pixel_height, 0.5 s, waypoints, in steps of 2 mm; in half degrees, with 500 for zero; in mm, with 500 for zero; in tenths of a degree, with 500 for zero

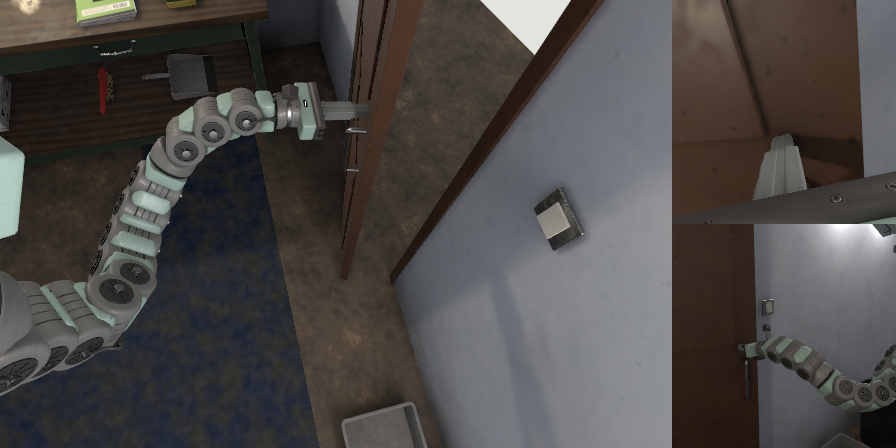R 87 726 552, 96 20 19, 20 0 -98, 0. Base. Camera 1916, 4 93 37, 100 -4 0

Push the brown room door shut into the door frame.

R406110596501497500501 B500500500
